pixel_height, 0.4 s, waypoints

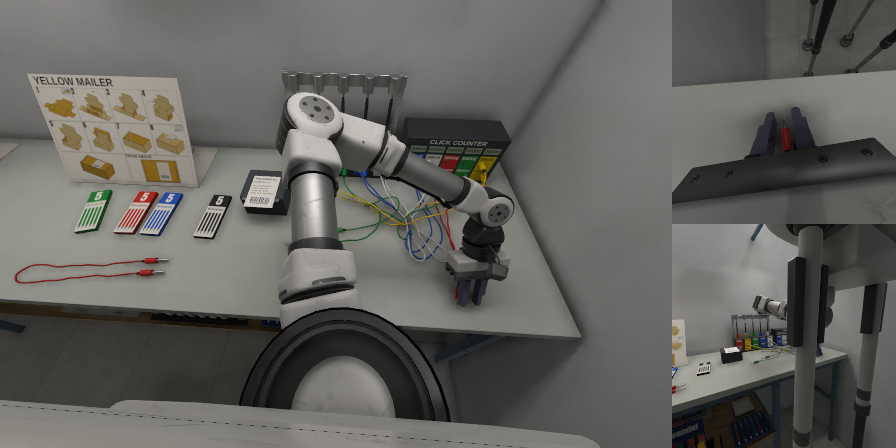R 303 565 199, 5 86 -50, -99 0 -10, 22. Base. Head 4 54. Camera 585, 0 81 59, 100 0 0

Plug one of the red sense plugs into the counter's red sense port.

R466289018500500500499 B500500500 E499500
